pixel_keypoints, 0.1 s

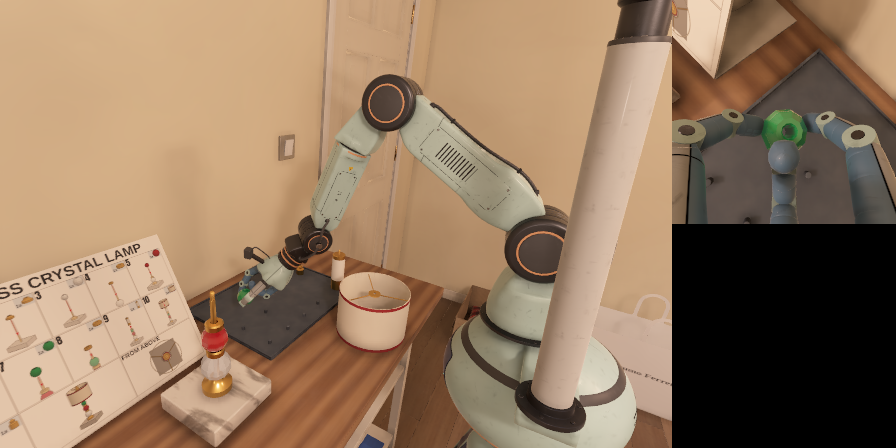R -228 192 937, -71 66 25, 16 -19 97, 34, tips 0 -28 137, 21 15 148, 18 -10 95. Base. Camera 612, 7 -93 -35

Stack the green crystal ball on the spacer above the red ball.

R442564495408613502414604487t500504499i494493498m500500500 B500500500
